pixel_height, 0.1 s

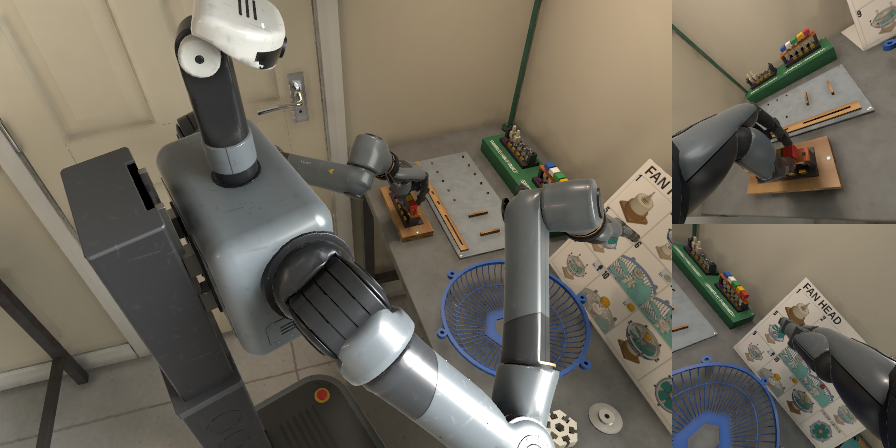R 390 704 575, 0 100 0, 86 0 51, 30, tips 64 99 76, 33 140 100, 6 150 104, -22 143 99. L 127 825 861, 4 100 1, -83 4 -55, 5, tips 16 -31 123, 25 -61 124, 6 -44 64, -13 -42 56. Base. Camera 897, -5 72 69, 100 7 0

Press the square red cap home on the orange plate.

R576253193500500500470t486473512i493433528m500416505r506433514 L411201072500500500495t502494498i500506498m500500500r500500500 B500500500
